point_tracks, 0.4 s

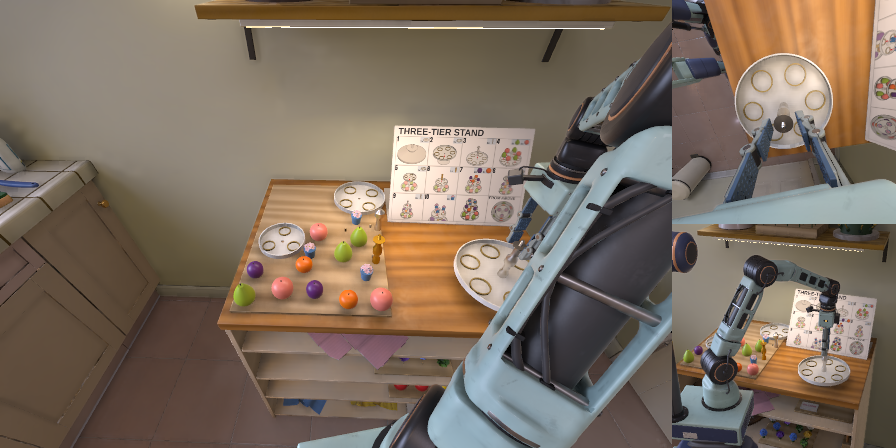R 423 44 639, 0 74 67, -5 -67 74, 42. Base. Camera 620, 0 -74 -67
0: (548.0, 200.3, 0.558)
1: (528.7, 252.4, 0.616)
2: (513.9, 232.8, 0.662)
base: (0.000, 0.000, 0.000)

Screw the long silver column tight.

0: (548.8, 200.3, 0.557)
1: (526.4, 244.8, 0.632)
2: (516.5, 239.5, 0.644)
